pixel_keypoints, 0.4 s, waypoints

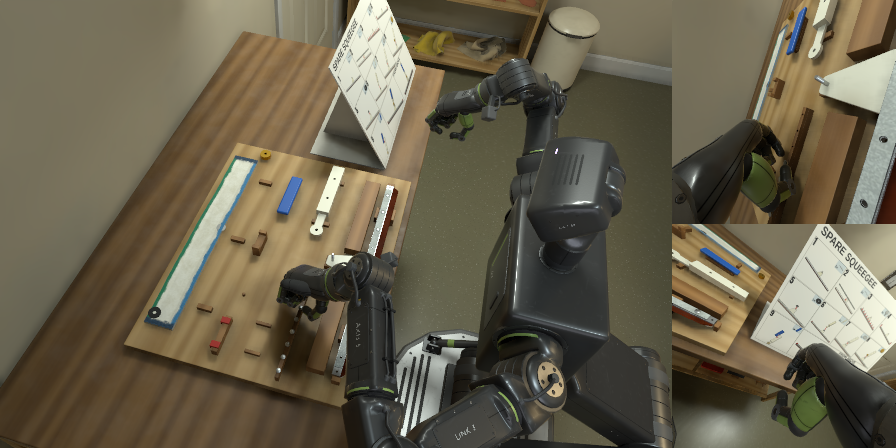R 258 -206 1249, -4 61 79, -89 -38 25, 7, tips 17 31 106, 18 63 108, 6 43 74, -10 40 66, -22 39 60. L -73 164 1017, -32 75 57, 70 60 -40, 5, tips 18 -33 106, 18 -62 108, 6 -43 74, -9 -40 66, -21 -39 60. Base. Camera 945, 4 -61 -79

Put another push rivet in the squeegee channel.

R619307500614372499601364501t500500500i500500500m500500500r500500500l500500499 L480560500465630501458620499t500498500i501509500m500500500r500500499l499500499 B500500500
